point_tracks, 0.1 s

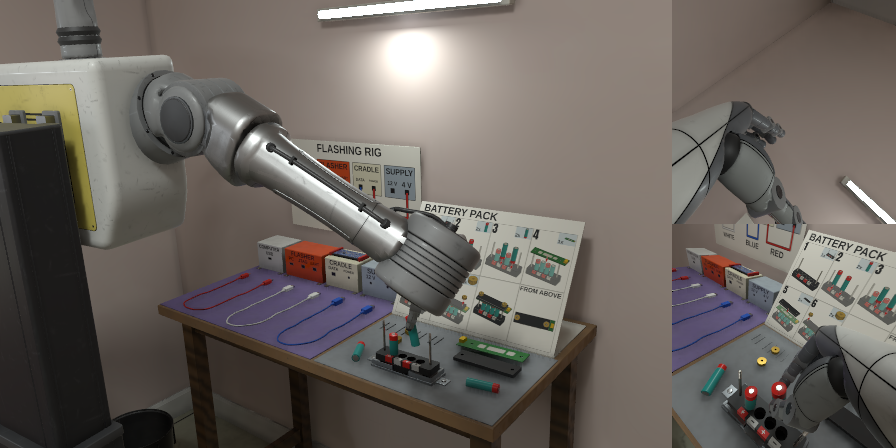R 157 198 1302, -31 87 38, 36 -27 89, 5, tips 16 35 133, 17 64 135, 7 49 68, -11 47 60. L -427 -362 1581, 91 -31 28, 41 56 -72, 104, tips 9 10 133, 25 -112 135, 7 -113 135, -11 -113 131. Base. Camera 662, -6 -96 -27
0: (433.0, 270.3, 1.256)
1: (410.0, 322.2, 1.291)
2: (413.0, 317.2, 1.313)
3: (0.016, 0.035, 0.133)
4: (0.017, 0.064, 0.135)
5: (0.007, 0.049, 0.068)
6: (-0.011, 0.047, 0.060)
10: (114.6, 89.7, 1.547)
11: (168.8, 87.5, 1.537)
12: (157.9, 68.0, 1.626)
13: (0.009, 0.010, 0.133)
14: (0.025, -0.112, 0.135)
15: (0.007, -0.113, 0.135)
16: (-0.011, -0.113, 0.131)
base: (0.000, 0.000, 0.000)

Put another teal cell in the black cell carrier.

0: (443.0, 279.3, 1.248)
1: (411.6, 326.7, 1.286)
2: (413.6, 322.6, 1.304)
3: (0.017, 0.052, 0.129)
4: (0.020, 0.048, 0.128)
5: (0.007, 0.049, 0.067)
10: (114.9, 89.7, 1.548)
11: (169.1, 87.6, 1.537)
12: (158.1, 68.1, 1.626)
